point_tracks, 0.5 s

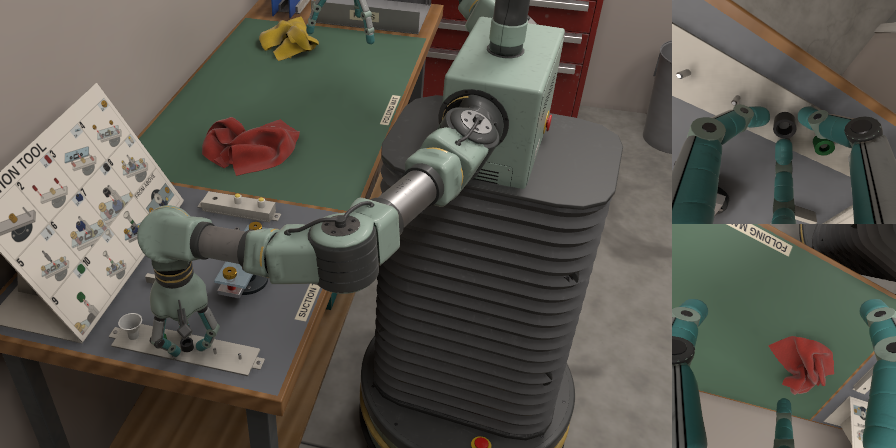R 24 -446 1717, 0 78 62, -36 58 -73, 142, tips 0 -82 147, 71 41 147, -71 41 147. L -253 198 1295, 0 78 63, -69 45 -56, 31, tips 0 24 147, 21 -12 147, -20 -12 146. Base. Camera 1784, 0 -78 -63
0: (345.7, -27.8, 1.642)
1: (357.7, 11.0, 1.776)
2: (332.3, 39.5, 1.658)
3: (0.000, -0.082, 0.147)
4: (0.071, 0.041, 0.147)
5: (-0.071, 0.041, 0.147)
10: (176.3, 288.7, 1.220)
11: (173.4, 348.1, 1.281)
12: (197.8, 331.8, 1.309)
13: (0.000, 0.024, 0.147)
14: (0.021, -0.012, 0.147)
15: (-0.020, -0.012, 0.146)
base: (0.000, 0.000, 0.000)

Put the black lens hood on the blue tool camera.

0: (345.6, -27.8, 1.642)
1: (357.7, 11.1, 1.776)
2: (332.3, 39.5, 1.658)
10: (176.2, 288.7, 1.220)
11: (176.8, 345.9, 1.285)
12: (194.5, 334.0, 1.306)
13: (0.000, 0.014, 0.147)
14: (0.014, -0.008, 0.147)
15: (-0.015, -0.009, 0.147)
